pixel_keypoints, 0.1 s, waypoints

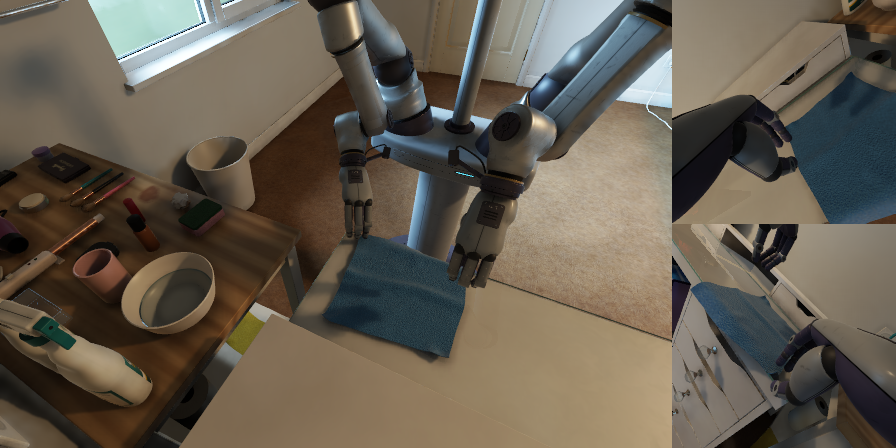R 62 12 809, 2 88 47, 3 47 -88, 24, tips 17 31 136, 24 72 138, 6 71 138, -14 72 134. L 229 81 606, 5 70 72, 46 -65 60, 24, tips 16 -31 137, 24 -72 138, 6 -72 138, -14 -72 133. Camera 1358, -5 -69 -73

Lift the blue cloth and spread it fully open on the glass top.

R525441509523501513525516505t499500500i500500499m500500500r500500500 L640497500625553497620576503t500500500i500500500m500499500r500500500
